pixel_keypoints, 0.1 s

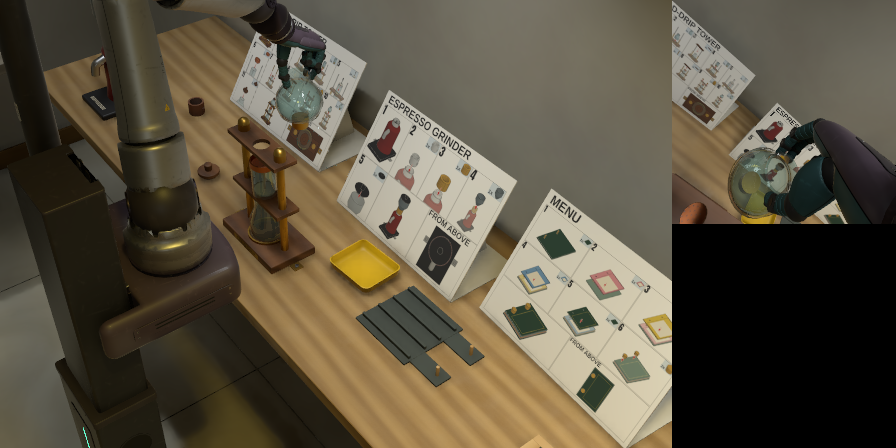R -73 -299 1794, 0 76 65, 74 -44 51, 44, tips 15 13 124, 24 71 125, 7 71 125, -10 43 56, -22 42 51. Base. Camera 1377, 0 -76 -65

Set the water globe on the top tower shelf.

R442173498436263499453248497t502522496i499489498m500489497r500500500l500500500 B500500500
